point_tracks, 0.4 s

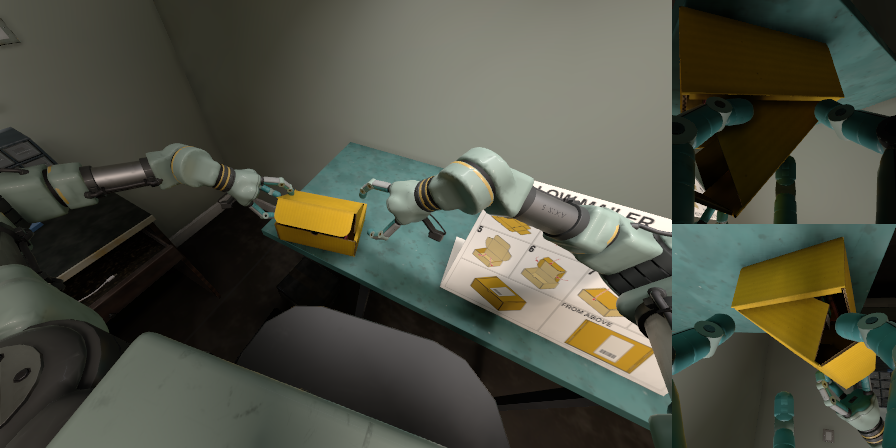R 99 -30 538, -42 13 90, -88 17 -44, 85, tips 0 -50 147, 44 26 146, -44 26 146. L -155 -70 640, 65 22 73, -57 -49 66, 54, tips 0 35 146, 30 -17 147, -31 -16 147. Base. Head 17 49. Camera 542, 0 -66 -75
0: (412.9, 199.1, 0.430)
1: (392.9, 207.5, 0.561)
2: (357.8, 213.7, 0.514)
3: (0.000, -0.050, 0.147)
4: (0.044, 0.026, 0.146)
5: (-0.044, 0.026, 0.146)
10: (240.4, 184.0, 0.552)
11: (275.5, 193.4, 0.664)
12: (286.1, 204.3, 0.615)
13: (0.000, 0.035, 0.146)
14: (0.030, -0.017, 0.147)
15: (-0.031, -0.016, 0.147)
base: (0.000, 0.000, 0.000)
head: (0.300, 0.851)

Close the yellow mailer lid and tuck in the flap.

0: (347.9, 188.0, 0.384)
1: (352.9, 196.5, 0.514)
2: (324.3, 230.1, 0.481)
3: (0.000, -0.050, 0.146)
5: (-0.043, 0.025, 0.146)
10: (240.3, 184.3, 0.554)
11: (275.5, 193.9, 0.664)
12: (285.8, 204.4, 0.617)
15: (-0.027, -0.018, 0.147)
